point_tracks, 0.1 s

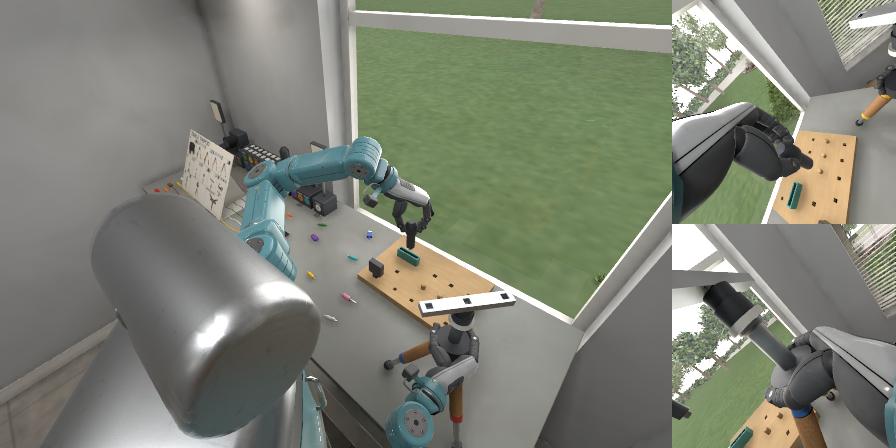R 247 229 680, 9 -58 81, 100 3 -9, 35, tips 16 21 123, 24 74 124, 7 67 124. L 185 6 766, 12 76 63, -99 14 2, 22, tips 15 -29 124, 24 -65 126, 7 -67 125. Base. Camera 863, -6 -76 -65
0: (461.5, 382.9, 0.583)
1: (435.7, 327.4, 0.683)
2: (461.5, 328.9, 0.678)
3: (0.016, 0.021, 0.123)
4: (0.024, 0.074, 0.124)
5: (0.007, 0.067, 0.124)
10: (412.1, 184.4, 0.690)
11: (401.8, 226.8, 0.767)
12: (418.9, 224.3, 0.766)
13: (0.015, -0.029, 0.124)
14: (0.024, -0.065, 0.126)
15: (0.007, -0.067, 0.125)
base: (0.000, 0.000, 0.000)

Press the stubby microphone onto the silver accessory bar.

0: (461.5, 383.1, 0.583)
1: (439.2, 327.7, 0.682)
2: (458.1, 328.8, 0.678)
3: (0.015, 0.034, 0.121)
4: (0.023, 0.065, 0.123)
5: (0.007, 0.063, 0.123)
10: (416.4, 181.1, 0.636)
11: (407.3, 225.8, 0.714)
12: (419.6, 226.4, 0.708)
13: (0.016, -0.044, 0.119)
14: (0.023, -0.056, 0.123)
15: (0.006, -0.060, 0.122)
